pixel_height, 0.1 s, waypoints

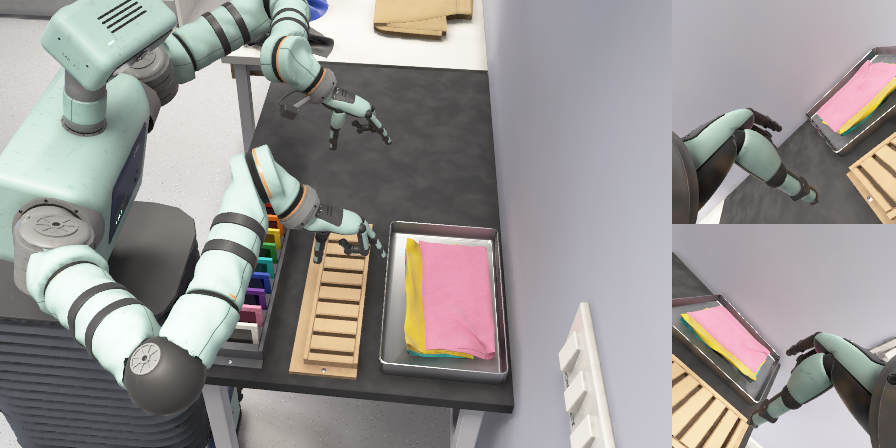R 19 771 725, 17 99 -1, 98 -17 -8, 60, tips 13 -10 103, 13 89 104, 6 36 62. L 42 771 1003, 18 98 -2, -98 18 8, 61, tips 13 11 103, 13 -89 104, 6 -36 62. Base. Camera 973, 0 70 72, 100 0 0

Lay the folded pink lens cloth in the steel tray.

done
